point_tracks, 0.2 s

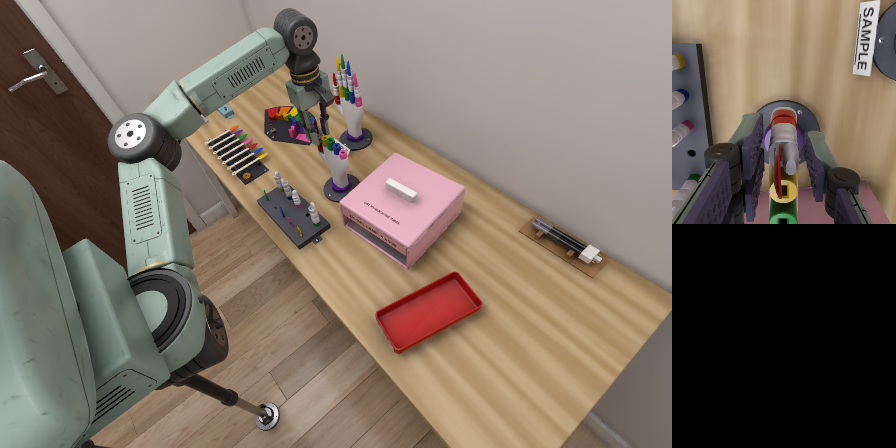R -44 -231 883, 15 60 79, 78 -56 28, 28. Base. Camera 1495, -15 -60 -79
0: (307.7, 88.2, 0.789)
1: (309.9, 135.9, 0.877)
2: (325.1, 126.6, 0.890)
base: (0.000, 0.000, 0.000)

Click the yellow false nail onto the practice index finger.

0: (305.7, 78.8, 0.771)
1: (308.2, 128.4, 0.859)
2: (323.7, 119.0, 0.873)
